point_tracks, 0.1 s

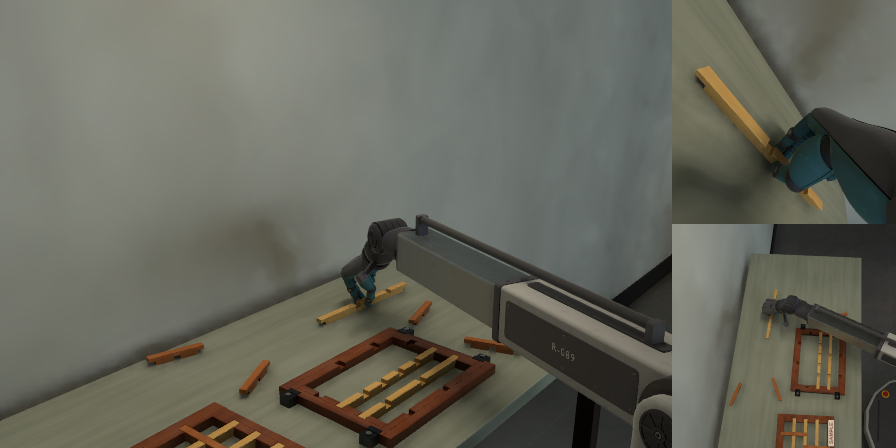R 62 172 1684, 22 82 52, -71 -23 66, 9, tips 15 35 122, 24 59 122, 6 59 123, -8 29 69, -16 30 59. Base. Camera 687, 0 -95 -30
0: (351.4, 256.2, 1.621)
1: (367.1, 300.3, 1.674)
2: (357.5, 296.4, 1.693)
3: (0.015, 0.035, 0.122)
4: (0.024, 0.059, 0.122)
5: (0.006, 0.059, 0.123)
6: (-0.008, 0.029, 0.069)
7: (-0.016, 0.030, 0.059)
base: (0.000, 0.000, 0.000)

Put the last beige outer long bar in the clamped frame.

0: (351.3, 250.2, 1.614)
1: (365.5, 294.0, 1.671)
2: (359.0, 291.4, 1.684)
3: (0.017, 0.047, 0.117)
4: (0.023, 0.053, 0.121)
5: (0.006, 0.054, 0.121)
6: (-0.008, 0.029, 0.065)
7: (-0.016, 0.031, 0.057)
